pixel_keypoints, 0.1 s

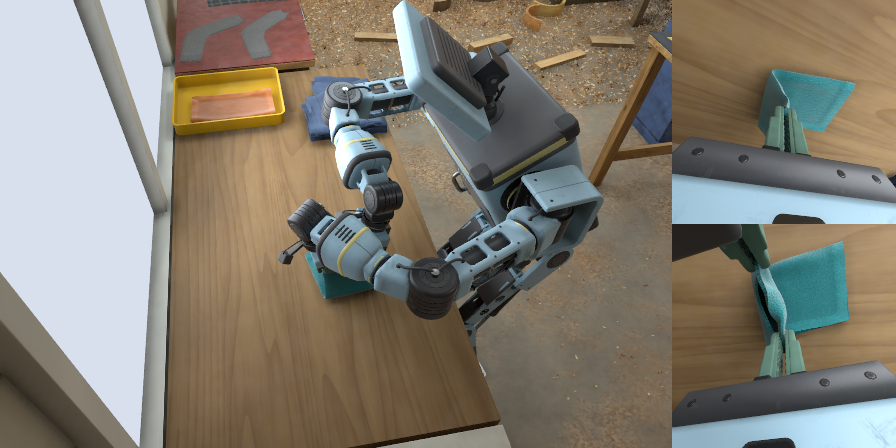R 66 79 1378, -20 67 71, -32 -73 60, 6. L -23 108 1352, 18 56 81, -32 -74 59, 4. Base. Camera 1198, 0 -66 -75

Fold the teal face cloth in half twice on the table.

R537505501526553505524545501 L481531502490563502492571505 B500500500
